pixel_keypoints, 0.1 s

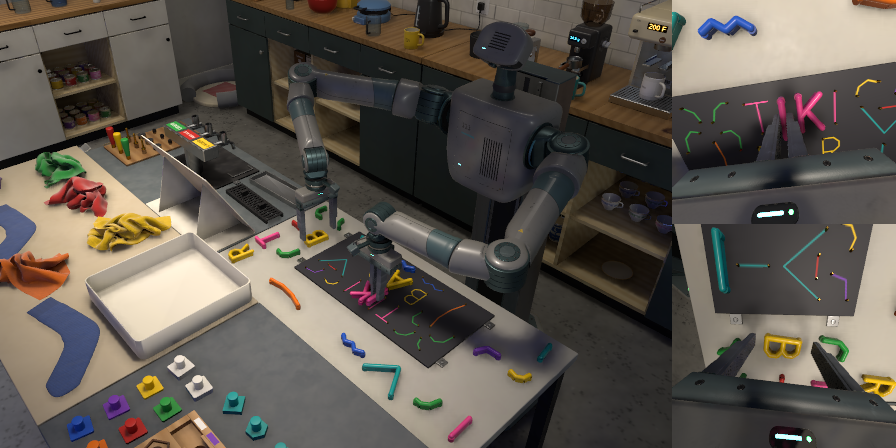R -58 20 1931, 2 82 57, -82 33 -46, 104. L 117 198 1685, 1 82 57, -66 -42 62, 10. Base. Camera 1171, -1 -82 -57

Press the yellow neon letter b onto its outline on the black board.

R480464503497501503465521503 L541559505537605502543611506 B500500500
